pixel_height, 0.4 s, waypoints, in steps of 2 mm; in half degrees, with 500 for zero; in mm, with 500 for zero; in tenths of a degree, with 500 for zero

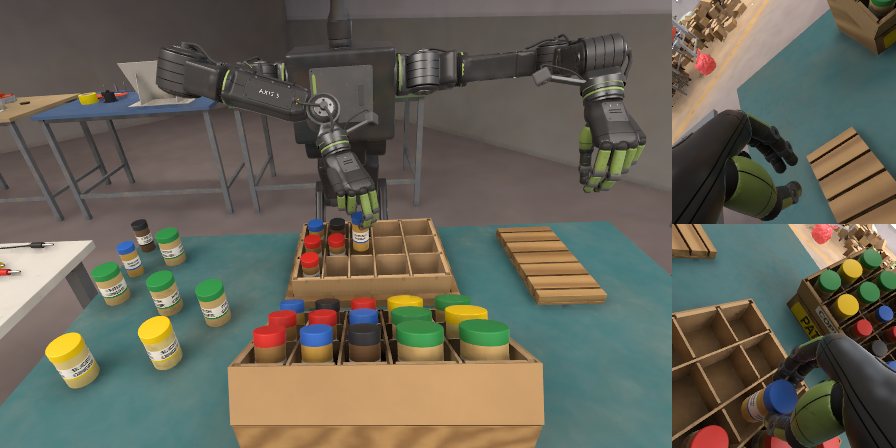R 22 387 662, 0 100 0, 46 0 -89, 29, tips 15 25 124, 24 69 125, 6 69 125, -10 42 56, -21 42 51. L 439 313 617, -1 100 0, 5 0 100, 15, tips 15 -32 124, 24 -62 126, 7 -62 125, -10 -41 66, -21 -39 59. Base. Camera 1317, -4 51 86, 100 7 0

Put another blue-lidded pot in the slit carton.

R360237440499500499485t501511497i499495499m500494498r500500500l501499500 L589181502500500500499t500500500i500499500m501500499r500500499l501500500 B500500500
